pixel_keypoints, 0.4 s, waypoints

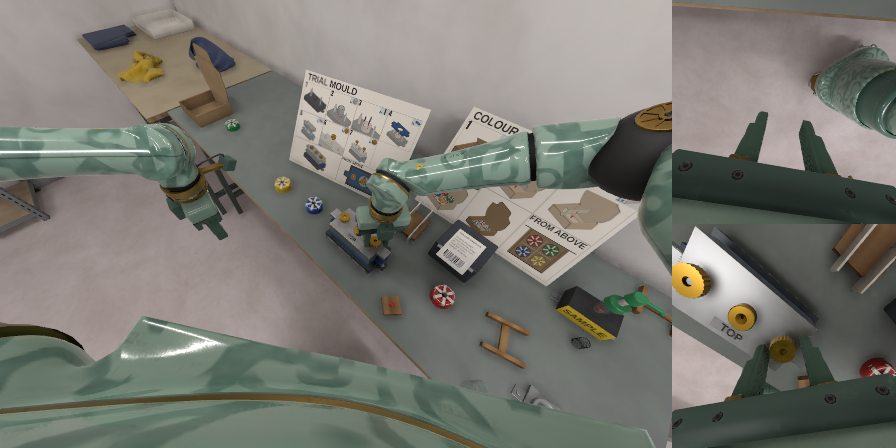R 102 43 598, 0 57 82, 99 -10 7, 38. L -267 6 530, 0 56 83, 56 69 -46, 39. Base. Camera 612, 0 -56 -83

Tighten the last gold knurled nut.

R546481500534524502543523498 L354449498386516500378489499 B500500500
